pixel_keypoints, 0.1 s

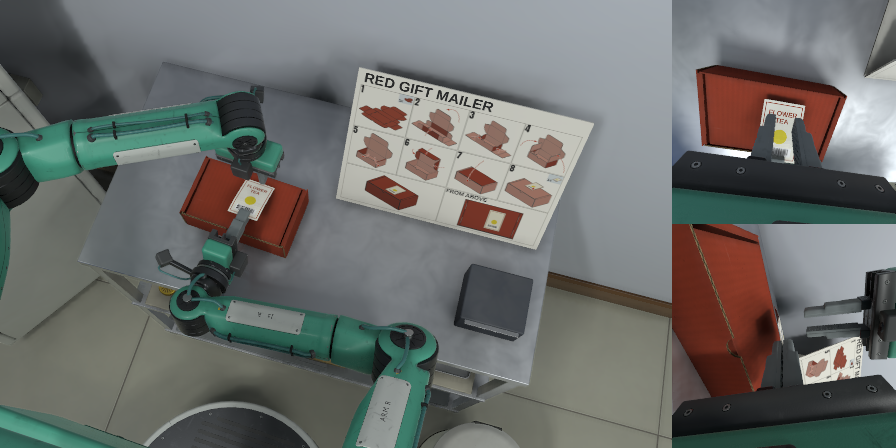R -176 -13 1238, 34 -79 52, 8 -52 -85, 0. L -152 -93 1235, 0 34 94, 94 32 -11, 20. Base. Camera 1263, 1 -35 -94

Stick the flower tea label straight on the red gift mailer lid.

R379567503407492501407486505 L412386508 B500500500
